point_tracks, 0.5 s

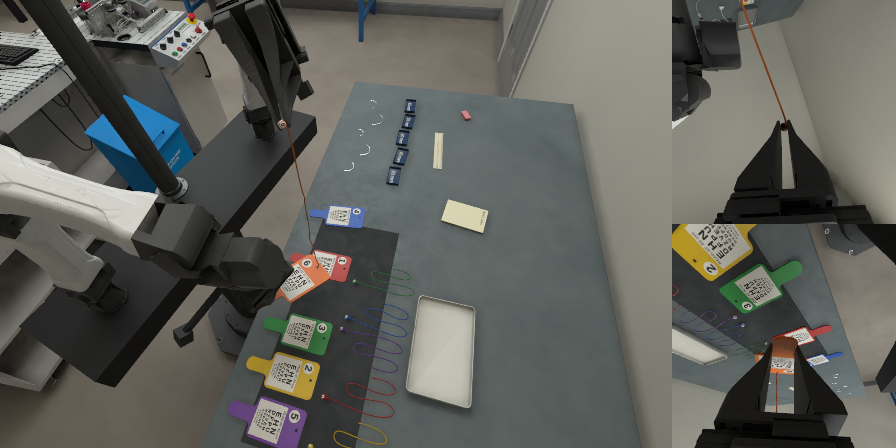R -132 134 614, 37 26 89, -63 -63 45, 25. L -62 -123 388, 15 90 -41, 95 -25 -20, 8. Camera 1517, -6 -58 -81
0: (219.2, 290.4, 0.507)
1: (270.3, 304.4, 0.604)
2: (257.3, 286.7, 0.624)
10: (273.8, 47.7, 0.438)
11: (292.6, 113.7, 0.385)
12: (270.7, 121.3, 0.391)

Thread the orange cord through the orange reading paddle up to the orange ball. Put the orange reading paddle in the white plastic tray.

0: (192.2, 268.3, 0.464)
1: (255.7, 285.0, 0.557)
2: (246.9, 269.7, 0.574)
10: (273.9, 47.9, 0.438)
11: (289.6, 114.8, 0.386)
12: (273.9, 120.2, 0.390)
